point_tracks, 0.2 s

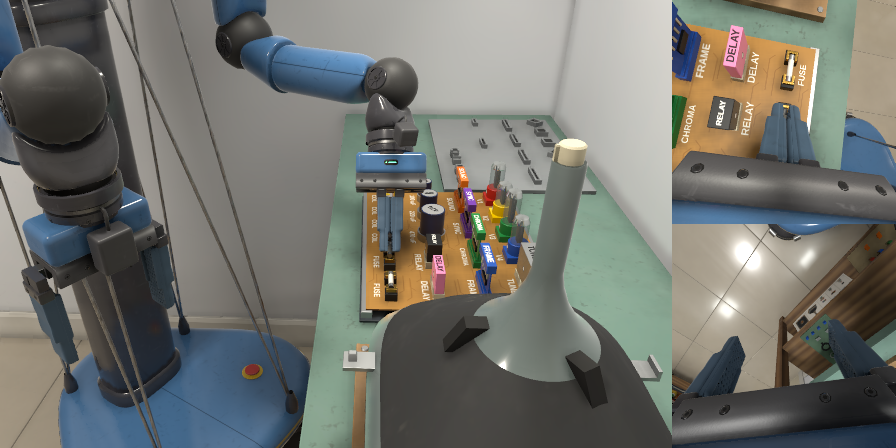R -215 92 562, 2 86 51, 66 -39 64, 94. L 74 26 788, -2 100 -9, -100 -1 6, 5. Base. Camera 1221, -2 -86 -51
0: (85.5, 210.0, 0.501)
1: (58.3, 348.1, 0.525)
2: (164.4, 290.0, 0.598)
10: (389.6, 156.1, 0.799)
11: (379.7, 242.1, 0.788)
12: (398.0, 242.4, 0.787)
base: (0.000, 0.000, 0.000)

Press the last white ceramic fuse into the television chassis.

0: (85.4, 210.1, 0.501)
1: (58.2, 348.2, 0.525)
2: (164.4, 290.1, 0.598)
10: (387.5, 160.5, 0.806)
11: (379.3, 245.9, 0.795)
12: (393.8, 246.1, 0.794)
